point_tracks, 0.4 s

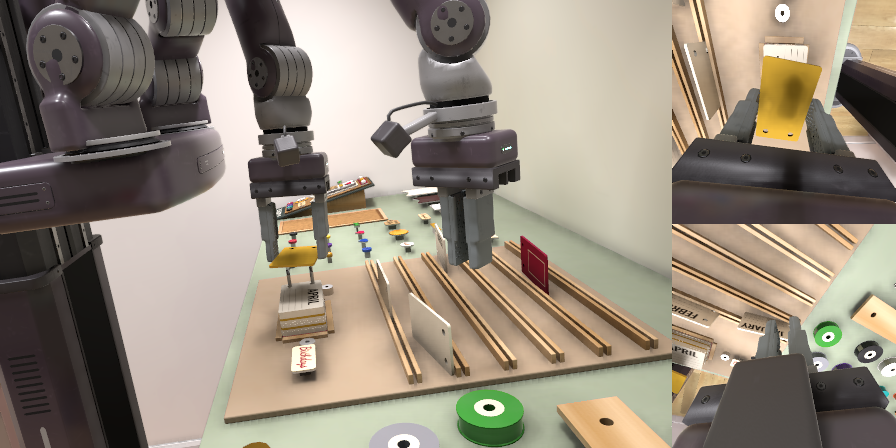R 139 30 541, 13 96 23, 67 9 -74, 14. L -51 33 683, 8 98 17, -99 6 11, 55. Base. Camera 292, -12 -96 -23
0: (460.5, 135.6, 0.513)
1: (455.0, 249.5, 0.554)
2: (483.4, 253.9, 0.529)
10: (287.2, 156.5, 0.662)
11: (268.3, 250.1, 0.688)
12: (324.8, 246.8, 0.679)
base: (0.000, 0.000, 0.000)

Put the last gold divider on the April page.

0: (460.4, 135.6, 0.513)
1: (454.9, 249.5, 0.554)
2: (483.3, 253.9, 0.529)
10: (283.0, 172.2, 0.650)
11: (269.0, 267.1, 0.677)
12: (323.5, 259.8, 0.679)
